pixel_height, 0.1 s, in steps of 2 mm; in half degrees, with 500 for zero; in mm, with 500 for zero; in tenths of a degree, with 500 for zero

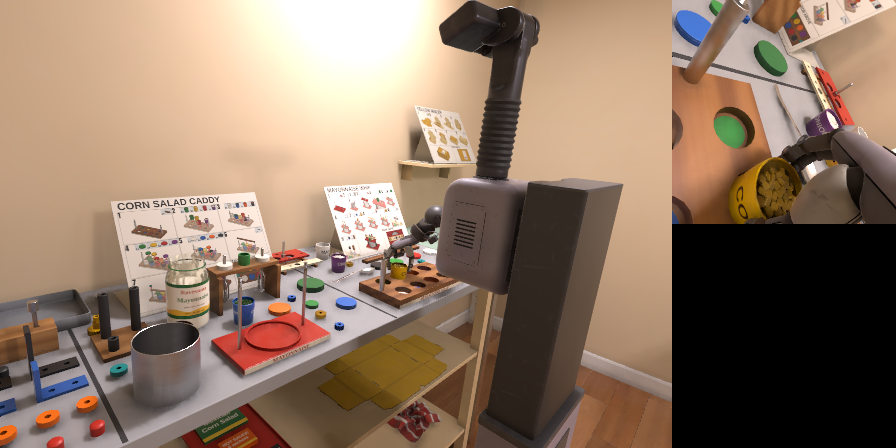R 230 404 1161, 1 100 0, -97 1 24, 49, tips 13 8 104, 20 69 105, 6 69 105, -9 36 47. Base. Camera 1317, 1 23 97, 100 -6 0

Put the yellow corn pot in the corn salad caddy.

R398267456500500500504t500497500i500503500m500503500r500499500
